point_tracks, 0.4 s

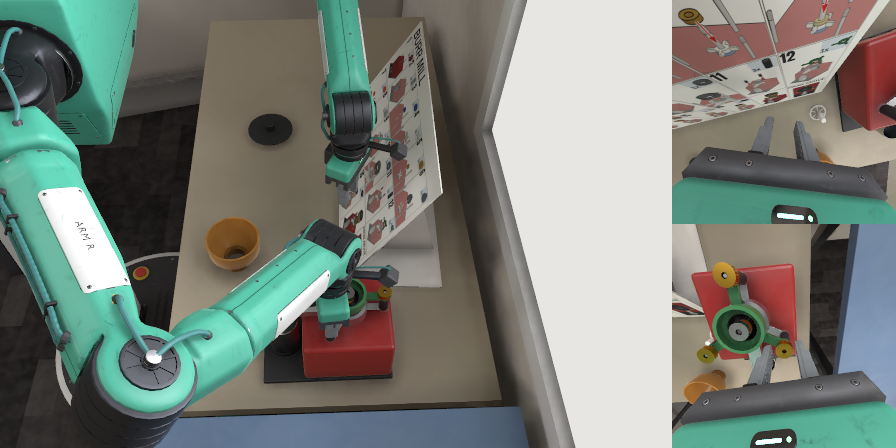R -11 163 1080, -1 61 79, 14 79 -60, 33. L 24 -61 1261, -1 61 79, -43 71 -56, 30. Base. Camera 1887, 0 -61 -79
0: (328.7, 281.3, 0.985)
1: (326.7, 305.9, 1.096)
2: (330.9, 333.2, 1.064)
10: (348.7, 149.1, 1.166)
11: (341.5, 200.7, 1.247)
12: (352.2, 183.3, 1.275)
base: (0.000, 0.000, 0.000)

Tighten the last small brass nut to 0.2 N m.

0: (328.7, 281.1, 0.984)
1: (315.8, 312.1, 1.087)
2: (342.4, 326.5, 1.071)
